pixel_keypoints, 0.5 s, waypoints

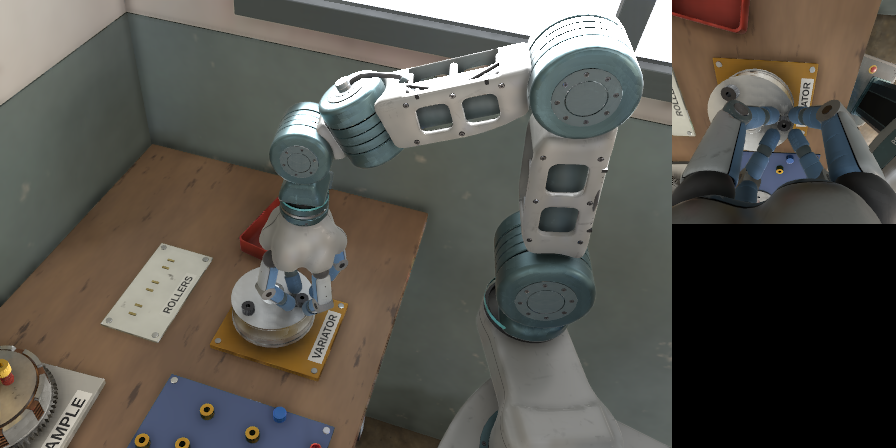R -47 98 870, -5 72 69, 50 62 -61, 23, tips 0 -21 158, 21 0 158, 0 21 157, -21 0 158. Camera 764, 5 -72 -69

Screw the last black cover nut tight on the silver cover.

R467512501461592497471616504t500507500i494500500m500496501r507500500
